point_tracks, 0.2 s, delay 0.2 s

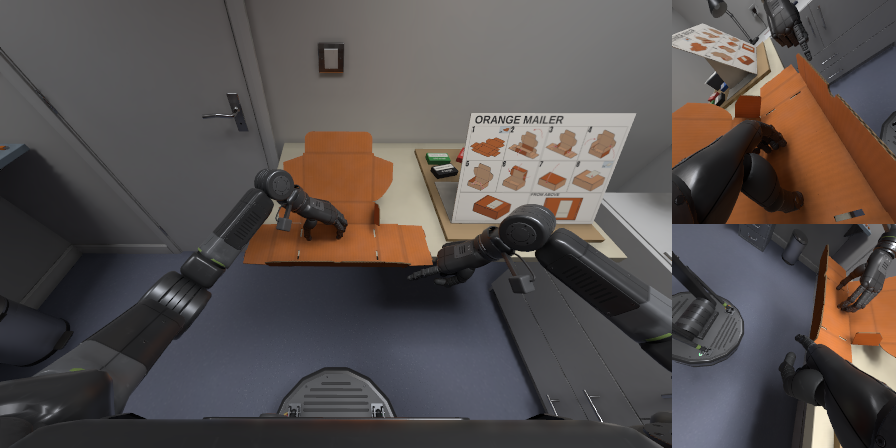R 287 144 584, 26 67 70, -93 -2 37, 0, tips 34 83 87, 27 144 97, 5 40 64, -10 38 59, -24 37 54. L -33 35 685, 1 64 77, -99 10 -8, 71, tips 14 -3 124, 20 -87 125, 4 -91 125, -12 -92 121, -28 -93 108. Base. Camera 1444, 0 -64 -77
0: (456.0, 253.5, 0.500)
1: (456.1, 282.2, 0.580)
2: (447.1, 281.3, 0.587)
3: (0.034, 0.083, 0.087)
4: (0.027, 0.144, 0.097)
5: (0.005, 0.040, 0.064)
6: (-0.010, 0.038, 0.059)
7: (-0.024, 0.037, 0.054)
10: (321.4, 206.4, 0.593)
11: (307.8, 236.7, 0.682)
12: (339.1, 233.4, 0.689)
13: (0.014, -0.003, 0.124)
14: (0.020, -0.087, 0.125)
15: (0.004, -0.091, 0.125)
16: (-0.012, -0.092, 0.121)
17: (-0.028, -0.093, 0.108)
base: (0.000, 0.000, 0.000)

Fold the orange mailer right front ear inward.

0: (441.2, 241.1, 0.515)
1: (443.4, 270.9, 0.595)
2: (434.8, 270.2, 0.602)
7: (-0.025, 0.037, 0.054)
10: (321.2, 209.2, 0.600)
11: (307.6, 239.1, 0.688)
12: (338.5, 235.9, 0.695)
13: (0.015, -0.004, 0.124)
14: (0.020, -0.089, 0.125)
15: (0.004, -0.089, 0.125)
16: (-0.012, -0.091, 0.121)
17: (-0.028, -0.092, 0.108)
